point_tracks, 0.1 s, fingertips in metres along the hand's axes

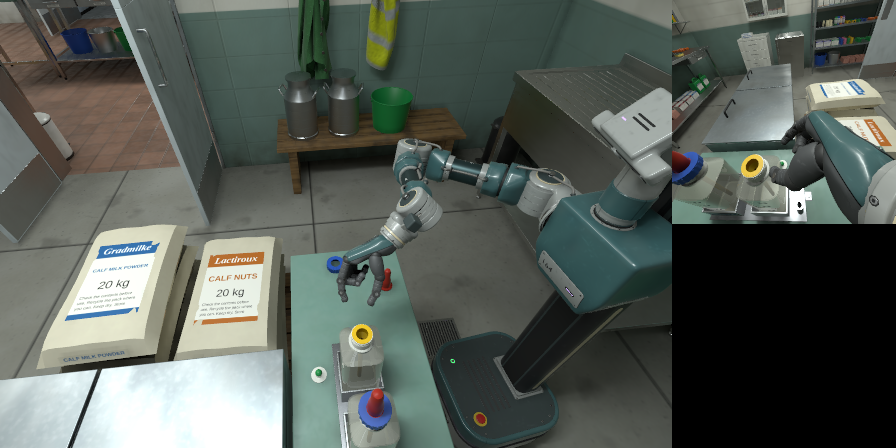R 45 152 701, -11 99 5, -98 -11 13, 24, tips 15 19 124, 15 73 125, 6 44 74, -10 40 66, -22 39 59. Camera 890, -2 -70 -71
0: (363.0, 239.1, 0.695)
1: (367.1, 297.9, 0.698)
2: (346.0, 294.9, 0.704)
3 thumb: (0.015, 0.019, 0.124)
4 index: (0.015, 0.073, 0.125)
5 middle: (0.006, 0.044, 0.074)
6 ring: (-0.010, 0.040, 0.066)
7 little: (-0.022, 0.039, 0.059)

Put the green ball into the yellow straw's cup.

0: (341.4, 235.8, 0.738)
1: (350.0, 290.1, 0.745)
2: (332.2, 289.9, 0.746)
3 thumb: (0.015, 0.023, 0.124)
4 index: (0.015, 0.070, 0.125)
5 middle: (0.006, 0.043, 0.075)
6 ring: (-0.010, 0.041, 0.067)
7 little: (-0.021, 0.038, 0.059)
